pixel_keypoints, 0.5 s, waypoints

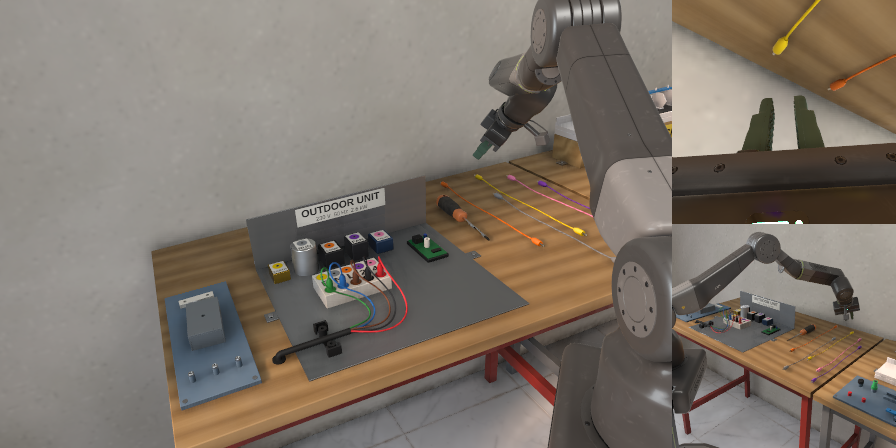R 366 -185 1291, -28 45 85, -54 65 -53, 19. Base. Camera 1333, -10 -88 -46

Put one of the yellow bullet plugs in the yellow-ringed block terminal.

R666374524649405525638410532
